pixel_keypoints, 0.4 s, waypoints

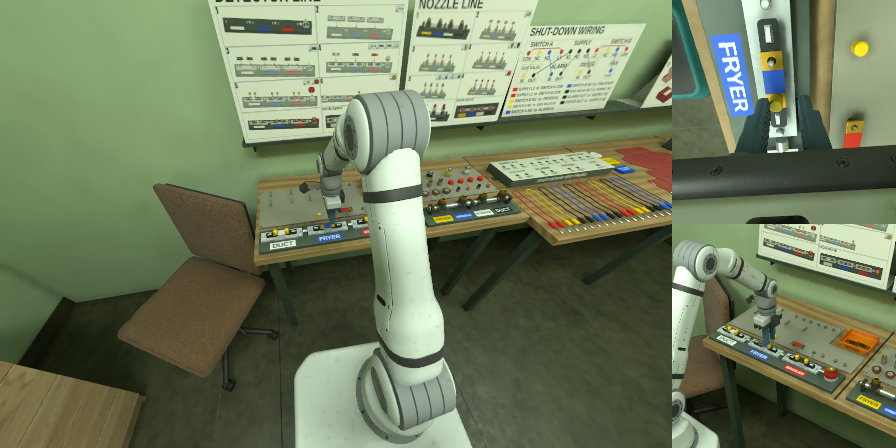R -17 -23 825, 0 69 72, -20 -71 68, 25. Camera 627, 0 -69 -72

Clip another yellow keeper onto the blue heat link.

R481439571
